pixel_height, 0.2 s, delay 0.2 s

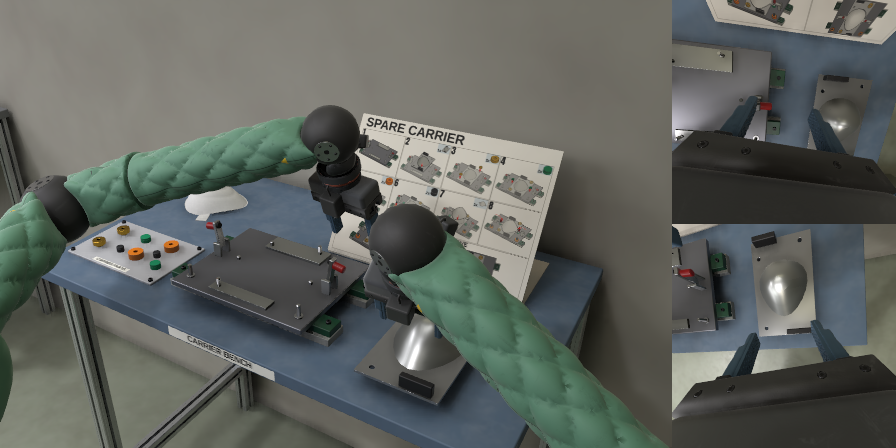R 103 565 755, 12 88 46, 90 10 -42, 72. L 29 550 980, 19 95 26, 78 1 -63, 72. Base. Camera 726, 0 48 88, 100 1 0

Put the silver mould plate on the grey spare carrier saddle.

R418336132488513494500 L413246153505491496500 B500500500
